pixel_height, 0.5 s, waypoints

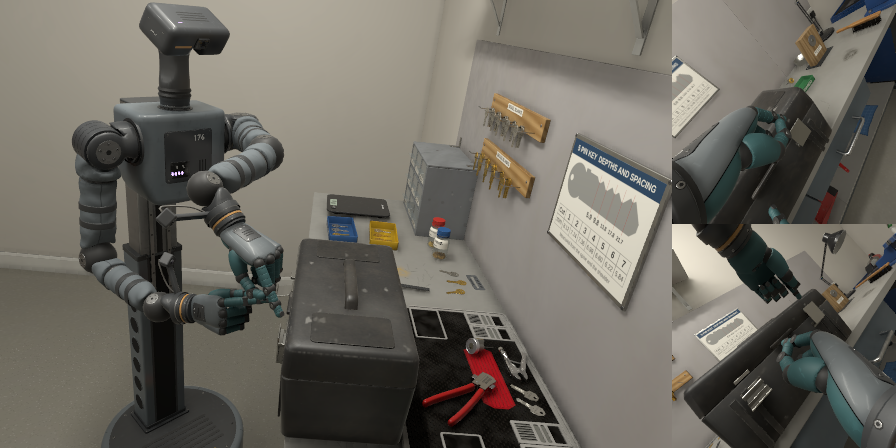R -98 543 864, 94 -6 33, 30 -30 -91, 0, tips 33 78 94, 28 106 124, 5 40 64, -10 37 58, -22 37 55. L -84 466 731, 23 96 -15, -77 27 58, 0, tips 33 -78 95, 28 -106 124, 5 -41 64, -10 -38 59, -22 -37 55. Camera 633, 4 39 92, 99 -10 0

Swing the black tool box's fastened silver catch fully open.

R259298090t500500500i501503497m500500500r500500500l500499500 L261318134500500500500t500499500i500496498m500500500r500501501l500501500
